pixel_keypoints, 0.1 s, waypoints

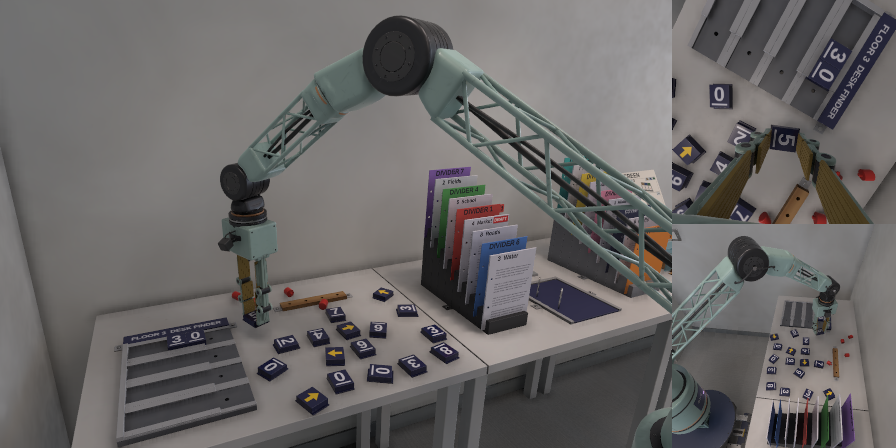R -205 219 1140, 1 95 31, -70 -22 68, 49. Base. Camera 639, 0 -95 -31

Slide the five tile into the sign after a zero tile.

R378577478384651477381634482 B500500500
